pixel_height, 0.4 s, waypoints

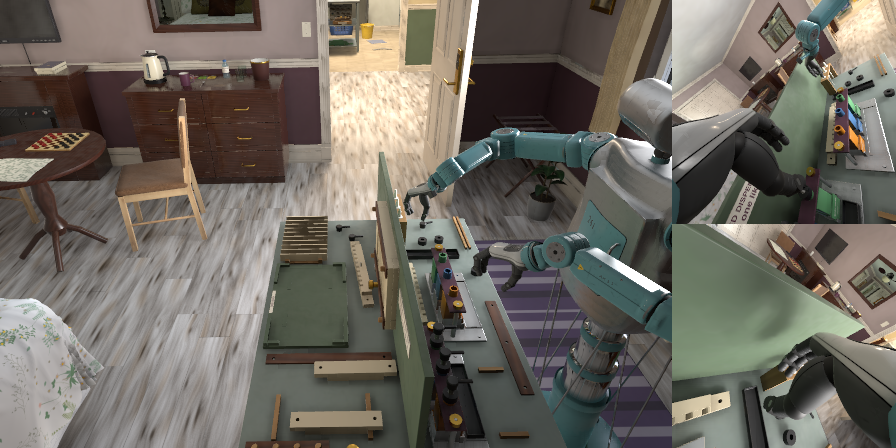R 265 837 1371, 0 100 -1, -68 1 74, 42, tips 15 18 124, 21 75 125, 4 76 125. L 368 711 864, -13 98 16, 63 21 -75, 49, tips 15 -15 124, 21 -79 125, 4 -79 125. Base. Camera 1050, -1 54 84, 100 2 0

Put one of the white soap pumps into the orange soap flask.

R403193225501523500499t500499501i500500500m500500500 L493277339500500500499t500500500i500500500m500500500 B500500500
